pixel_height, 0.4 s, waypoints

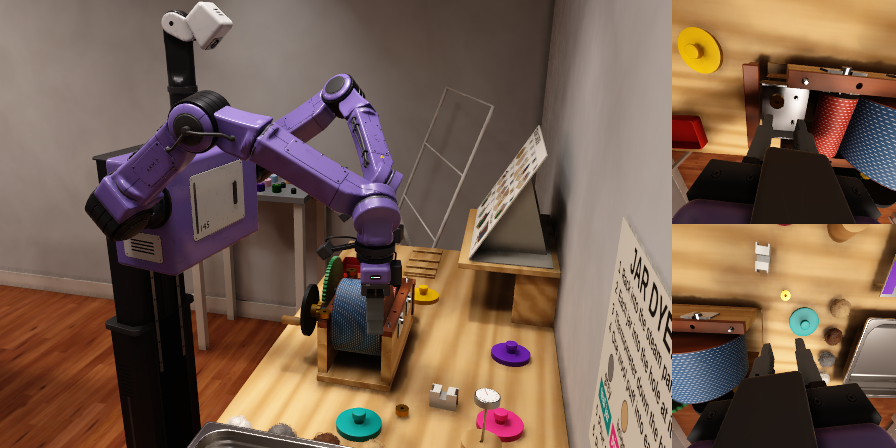R 68 510 964, 2 100 0, -4 0 -100, 32. L 105 551 1294, 0 100 0, -36 0 -93, 32. Base. Camera 695, 0 32 95, 100 0 0

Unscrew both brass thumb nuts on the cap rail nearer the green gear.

R308265263501533501500 L363256181500525501500 B500500500
